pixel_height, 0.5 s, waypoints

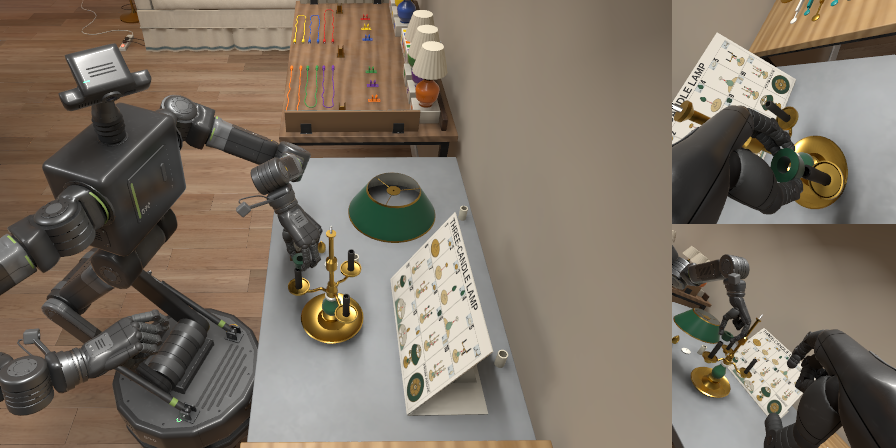R -341 854 583, 51 77 39, 61 -64 47, 37, tips 15 11 113, 15 83 114, 6 44 74, -10 40 66, -21 39 59. L -89 965 895, -1 100 -1, -73 0 68, 28, tips 16 -24 124, 24 -67 125, 6 -67 125, -10 -43 56, -22 -42 51. Base. Camera 1197, 0 69 73, 100 0 0

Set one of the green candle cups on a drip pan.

R155341343500500500499t500500500m500500500r500500500l501500500 L297262222499500501486t501484496i499509498m500507497r500500500l500500500 B501500500
